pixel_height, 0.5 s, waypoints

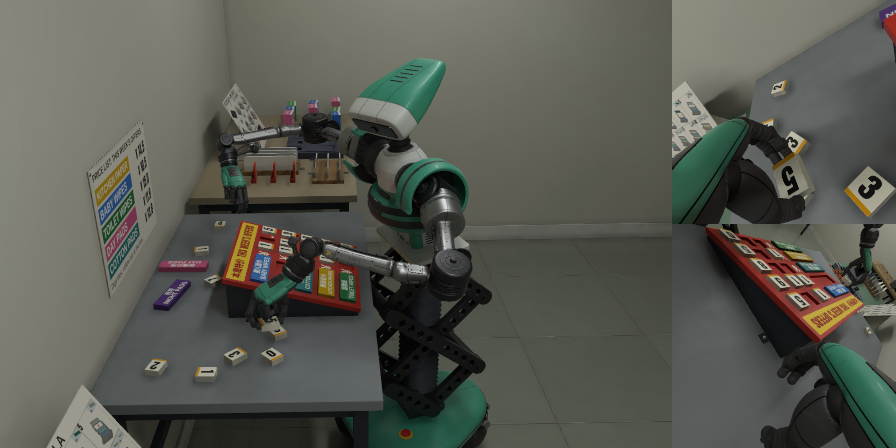R -347 846 2071, -8 100 -1, 43 3 -90, 57, tips 15 11 124, 24 83 125, 6 83 125, -10 40 66, -21 39 59. L -182 876 1387, -5 100 -1, 94 5 33, 41, tips 15 -18 124, 24 -74 125, 6 -74 125, -10 -41 57, -22 -42 51. Base. Camera 967, -1 41 91, 100 2 0

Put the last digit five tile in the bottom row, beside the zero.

R222208074498547493501t500500500i500500500m500500500r500500500l500501499 L288290116495592505485t501487498i499507499m500506499r499499499l500500500 B500500501
